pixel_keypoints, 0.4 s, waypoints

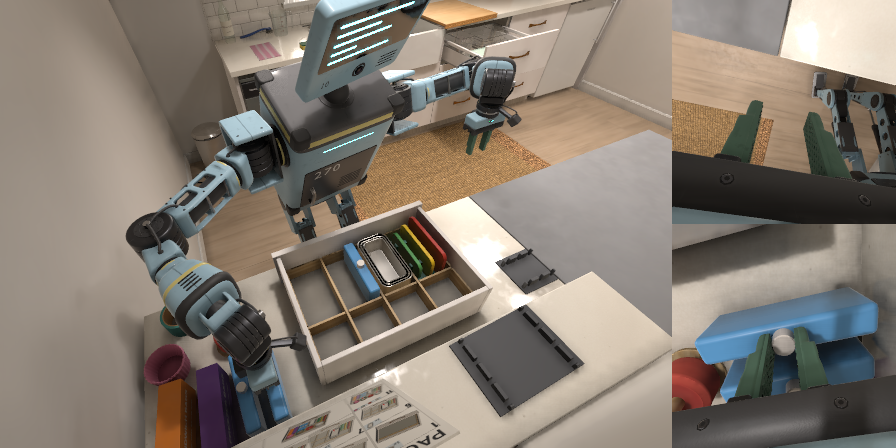R -144 324 687, 6 68 73, 40 65 -64, 20. L 447 -242 1019, 6 68 73, -92 33 -23, 41. Base. Camera 802, -6 -68 -73

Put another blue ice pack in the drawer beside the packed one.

R415681462428709458431723477 B500500500
